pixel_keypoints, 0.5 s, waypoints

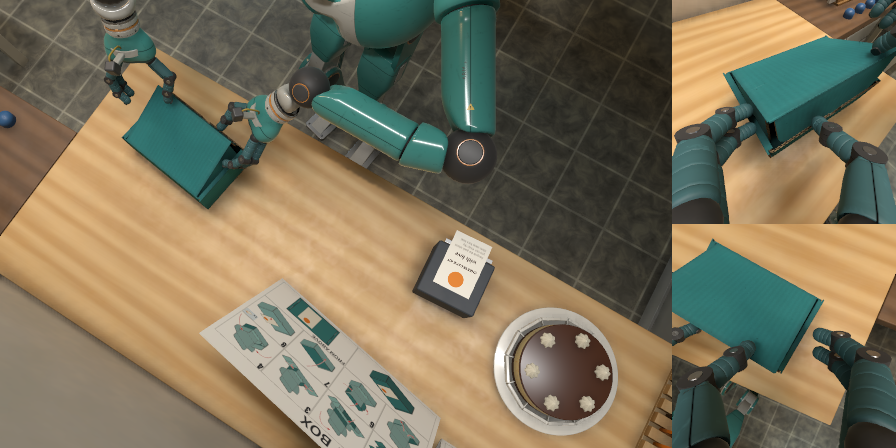R -374 -255 1047, -1 60 80, -99 -10 6, 64, tips 0 -41 145, 12 40 147, -12 40 147. L -219 -164 1071, -73 32 60, -28 -95 17, 62, tips 0 39 146, 12 -42 147, -12 -39 146. Base. Camera 1105, -1 -21 -98

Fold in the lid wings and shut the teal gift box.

R305245551342321547300316546t500500500i500500500m500501500 L454348429406368429417412436t500486499i500515500m500513500 B500500500
